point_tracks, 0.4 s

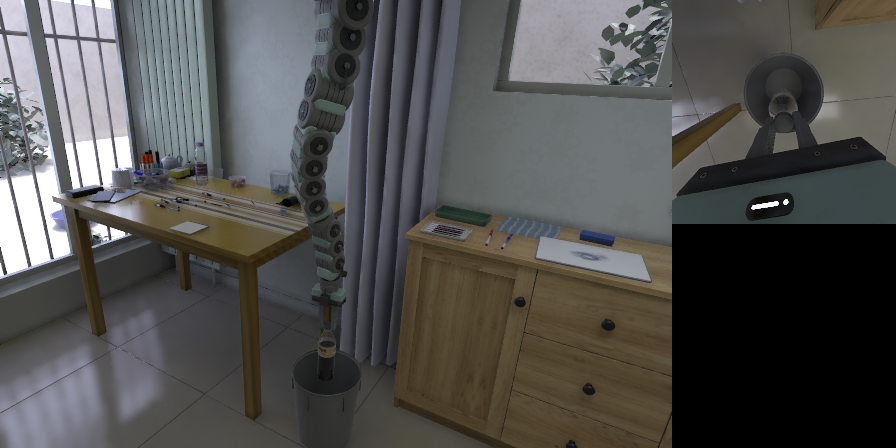R -28 356 1490, -3 94 35, 92 16 -35, 30. Base. Camera 1333, 4 -94 -34
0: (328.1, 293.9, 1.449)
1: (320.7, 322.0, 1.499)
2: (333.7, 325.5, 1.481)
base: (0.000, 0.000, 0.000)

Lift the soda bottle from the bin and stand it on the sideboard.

0: (328.6, 282.8, 1.434)
1: (324.9, 312.5, 1.479)
2: (330.3, 313.9, 1.472)
